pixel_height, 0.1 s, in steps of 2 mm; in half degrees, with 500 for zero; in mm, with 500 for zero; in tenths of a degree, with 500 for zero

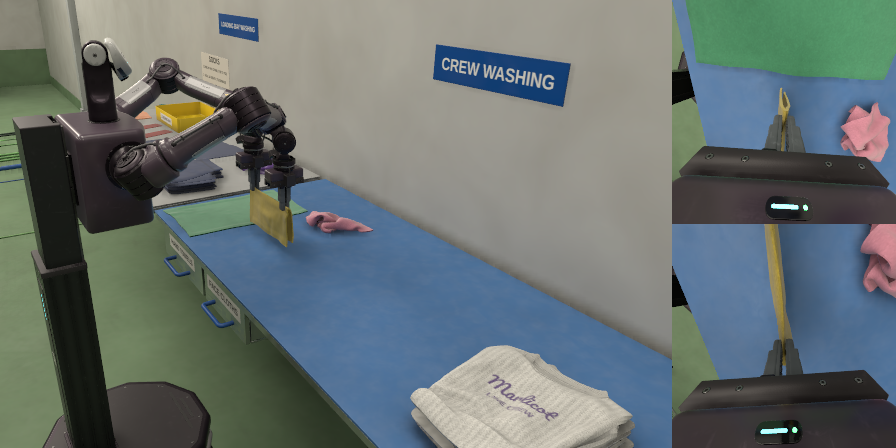R -146 644 1653, -1 100 0, 84 0 54, 5. L -261 645 1829, -1 100 -1, 84 1 54, 6. Base. Camera 1629, 1 39 92, 100 -2 0

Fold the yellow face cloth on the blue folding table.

R283205492500500500499 L254185492500500500501 B500500500
